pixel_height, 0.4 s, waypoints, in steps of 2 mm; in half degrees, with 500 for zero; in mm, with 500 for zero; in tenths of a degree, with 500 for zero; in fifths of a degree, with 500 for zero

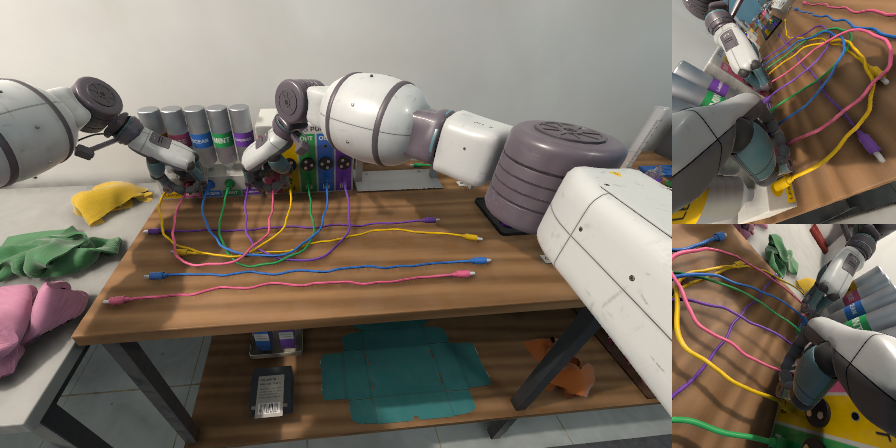R -162 412 674, 9 96 27, -100 9 2, 0, tips 25 47 134, 28 64 136, 9 56 79. L -374 412 662, -5 98 21, -99 -2 -15, 0, tips 27 -48 134, 27 -68 137, 9 -54 89. Base. Head -5 38. Camera 1250, 0 61 79, 100 0 0

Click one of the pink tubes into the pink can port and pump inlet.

R273186418500501500501t503521488i504482488m500500500 L188189418500500500500t499491496i502508495m500500498 B500500500 E500500
